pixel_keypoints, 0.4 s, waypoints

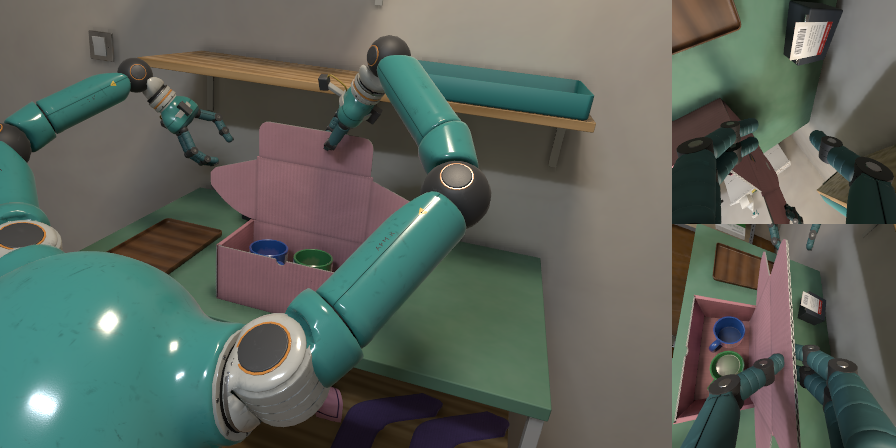R -12 -163 1074, -43 48 77, 31 -72 62, 0, tips 0 -7 144, 12 9 147, -12 6 145. L -273 -176 1253, 68 61 41, 42 -78 46, 56, tips 0 37 146, 12 -36 147, -12 -36 147. Base. Camera 595, 9 -92 -38

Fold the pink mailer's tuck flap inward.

R510355456488396481490382475t500521488i500478488m500485492 L342332500392367501373405498t500500500i500500500m500500500
